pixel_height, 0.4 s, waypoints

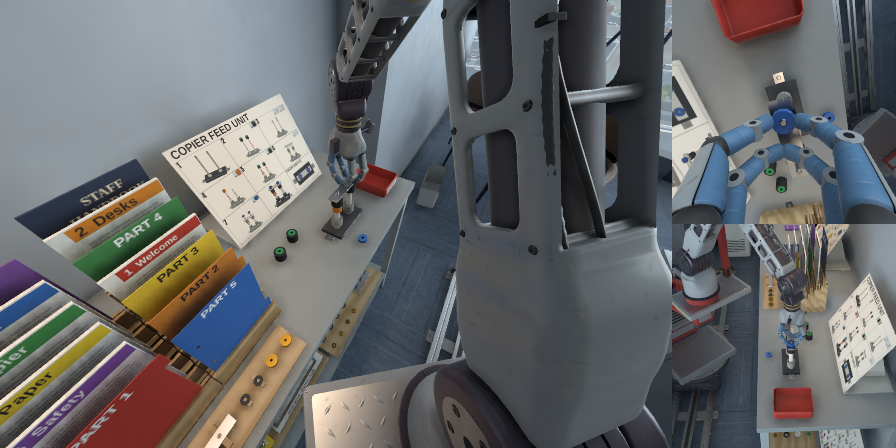R 27 422 562, 0 100 1, 71 1 -71, 20, tips 18 -18 146, 18 18 146, -18 4 142, -18 -6 142. Head -9 47. Camera 574, 0 73 68, 100 0 0

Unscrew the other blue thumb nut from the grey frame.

R347179151500453500484t500535479i500452466m500466474r500535473 E499500
